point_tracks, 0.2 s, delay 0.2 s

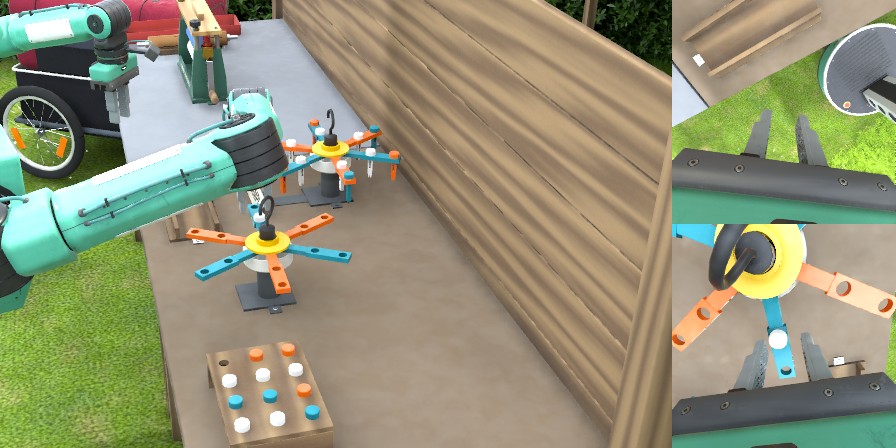R -161 -38 1867, 0 87 50, -97 12 -21, 38. L -461 -234 2011, 0 87 49, -37 45 -81, 28. Base. Camera 1038, 1 -87 -49
0: (251.2, 149.0, 1.807)
1: (268.3, 202.2, 1.873)
2: (239.4, 205.5, 1.861)
10: (112.1, 59.4, 1.953)
11: (112.5, 117.3, 1.992)
12: (124.9, 109.3, 2.030)
base: (0.000, 0.000, 0.000)

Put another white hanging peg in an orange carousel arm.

0: (221.3, 161.2, 1.731)
1: (240.3, 216.1, 1.798)
2: (210.0, 219.8, 1.785)
10: (112.0, 59.3, 1.952)
11: (112.3, 117.3, 1.991)
12: (124.8, 109.3, 2.030)
